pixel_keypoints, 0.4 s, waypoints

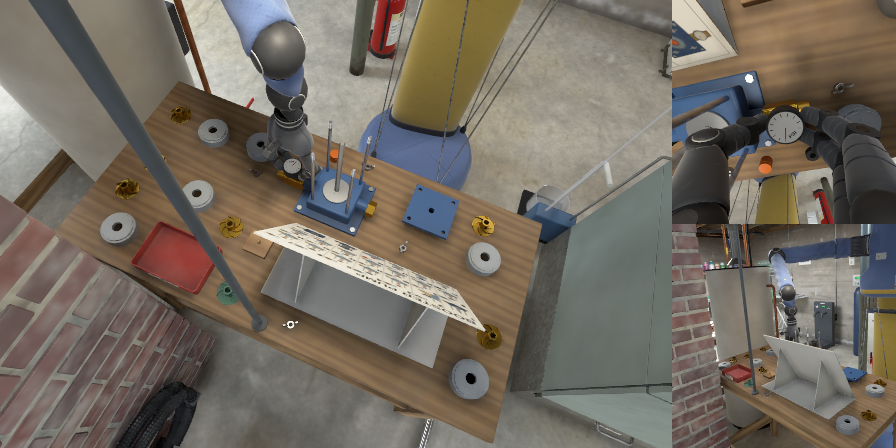R -105 -139 961, -5 41 91, -78 -58 22, 37, tips 0 -30 176, 15 30 177, -15 29 178. Base. Camera 900, 6 -41 -91

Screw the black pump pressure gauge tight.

R453370499457426497455404502t500525491i500481495m500481494 B500500500
